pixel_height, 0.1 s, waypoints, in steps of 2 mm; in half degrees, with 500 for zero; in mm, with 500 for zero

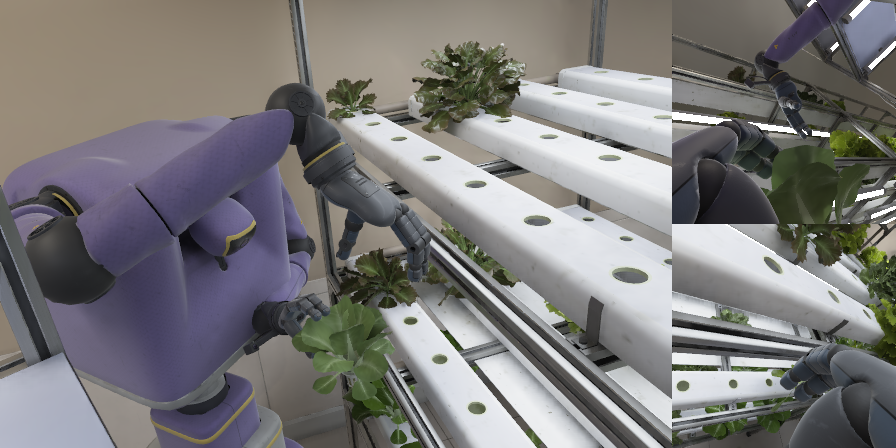R 19 314 588, -6 100 -1, 86 5 -51, 83, tips 17 -11 104, 26 92 107, 7 92 107. L -91 546 771, 65 20 -73, -14 98 14, 83, tips 18 17 101, 26 -91 107, 7 -91 107. Camera 1565, -5 41 91, 99 11 0

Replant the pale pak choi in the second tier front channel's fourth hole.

R379258625 L339335494498480499496t499497501i500506501m500503500
